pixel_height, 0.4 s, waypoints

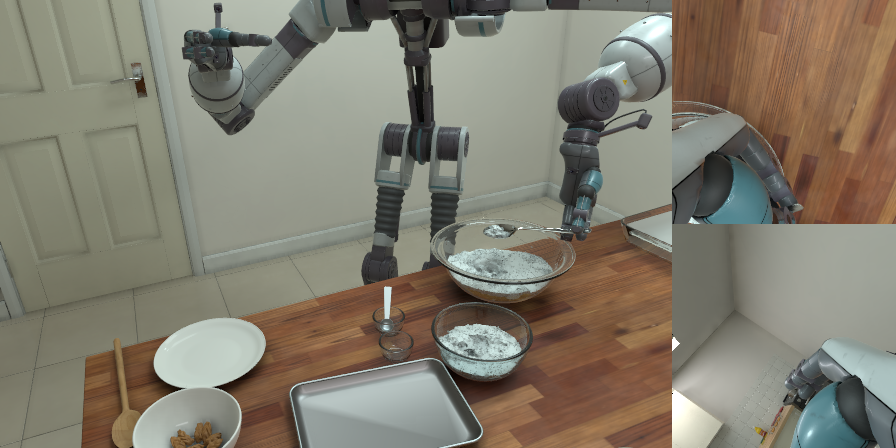R -200 129 1106, 77 -7 -63, -64 -10 -76, 119, tips 21 -14 152, 30 130 154, 6 130 155. L 416 468 906, -37 41 -84, -9 -91 -40, 0, tips 19 -48 152, 28 -63 154, 6 -66 153. Camera 642, -2 43 90, 100 6 0

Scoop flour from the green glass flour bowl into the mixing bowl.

R234042512500500500500t500500500m500500500 L576221184523494474500t510474489i500517492m501513493
